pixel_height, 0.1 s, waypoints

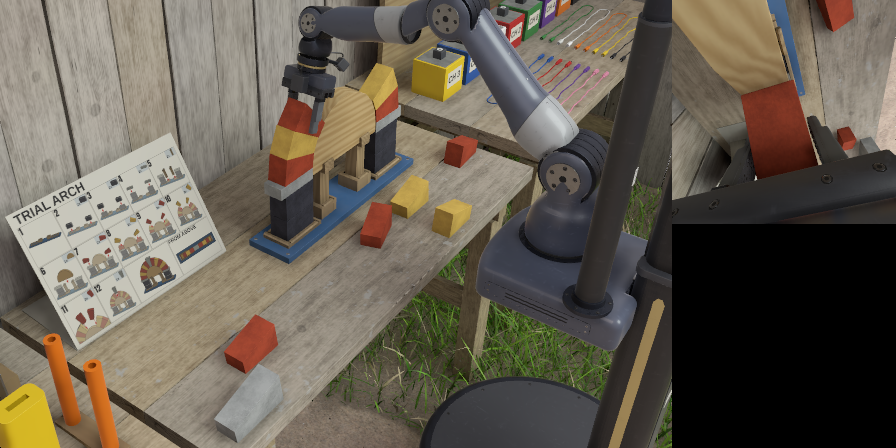R -69 909 1620, -17 95 -25, 81 -1 -59, 55. Base. Camera 1197, 0 59 81, 100 -1 0

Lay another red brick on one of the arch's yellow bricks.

R301123288500500500511 B500500500
